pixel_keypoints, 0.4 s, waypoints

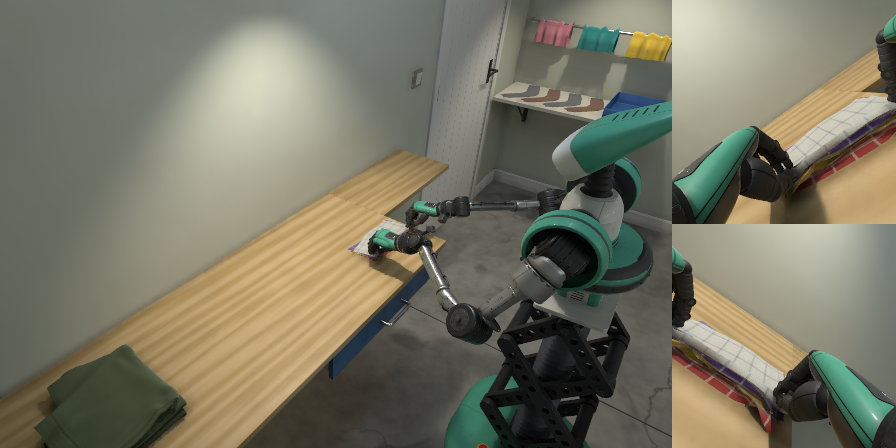R 279 3 1842, -41 65 64, -72 -66 20, 0, tips 14 44 123, 22 50 126, 4 51 125, -13 47 122, -28 49 110. L 152 90 1713, -27 56 79, 67 70 -26, 0, tips 16 -42 122, 21 -56 125, 4 -54 124, -13 -51 122, -28 -53 109. Base. Camera 1924, 1 -83 -56

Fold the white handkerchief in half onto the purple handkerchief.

R590467498578506496567492500t501478501i500522500m500521500r500522500l500525500 L555508498549545495537528501t499521502i500484500m500482501r500480499l500481500 B500500500
